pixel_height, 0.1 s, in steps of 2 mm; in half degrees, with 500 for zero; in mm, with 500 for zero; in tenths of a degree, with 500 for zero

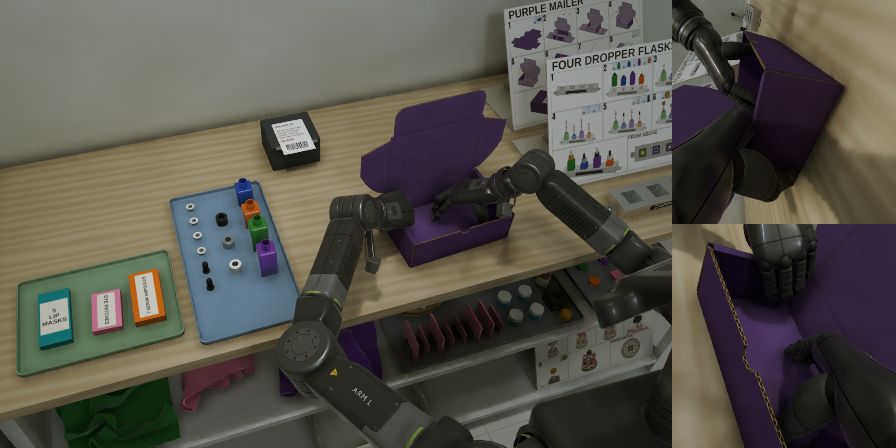R 292 1020 946, -1 100 1, -89 -1 46, 96, tips 15 -12 123, 21 106 124, 4 106 125, -12 106 121, -28 104 102. L 134 1011 938, -9 82 57, -97 5 -24, 6, tips 13 -36 124, 20 -57 124, 4 -56 126, -12 -57 121, -27 -55 109. Base. Camera 1838, 1 73 68, 100 -2 0

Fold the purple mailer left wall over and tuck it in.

R462229409499498500500t500501500i500500500m500500500r500500500l501500500 L390228413500498499494t500493498i501504499m500504498r500500500l500501500 B511507494
